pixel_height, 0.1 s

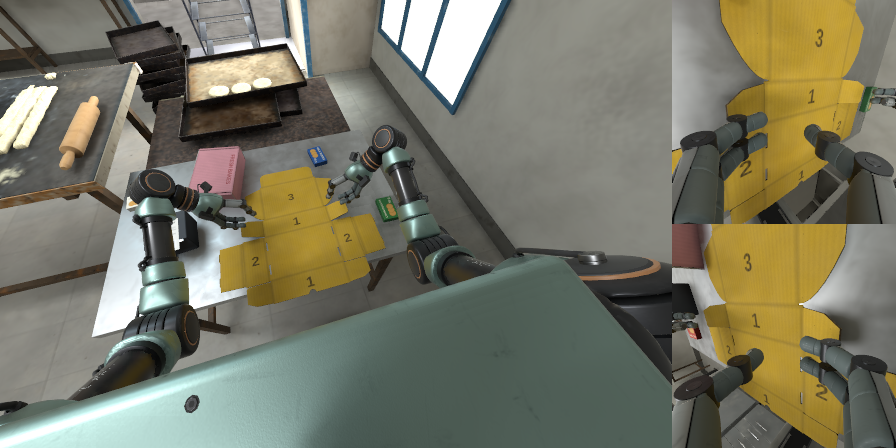R 3 584 444, -59 79 -17, 76 61 22, 36, tips 0 -29 145, 12 23 146, -12 24 146. L -277 583 364, 59 79 17, 76 -61 22, 36, tips 0 29 145, 12 -24 146, -12 -24 146. Base. Camera 676, 0 86 51, 100 0 0

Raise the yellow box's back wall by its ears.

R342198074500500502501t500502500i500501500m500502500 L239221074501500498501t500498500i500498500m500498500 B500500500
